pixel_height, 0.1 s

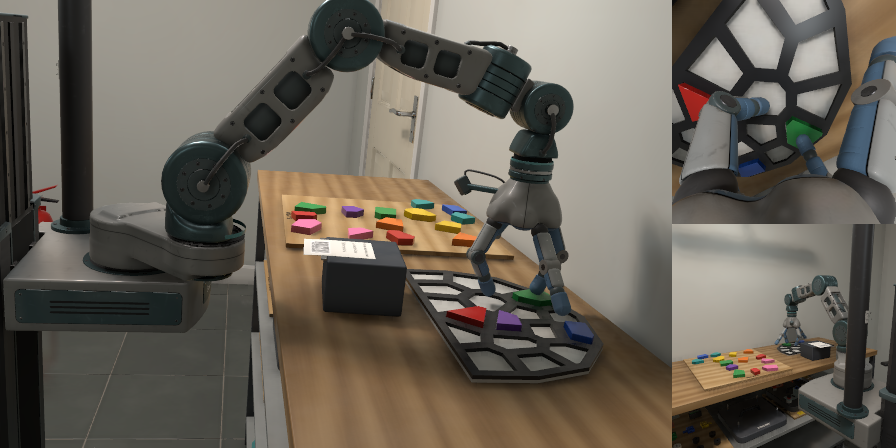R 292 321 933, 1 100 0, 97 -1 25, 58, tips 0 -39 158, 124 0 139, 0 39 157, -124 0 138. Base. Camera 359, 2 26 97, 100 -9 0

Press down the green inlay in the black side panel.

R512285035500500502501t500500500i500500500m500500500r500500500 B500500500
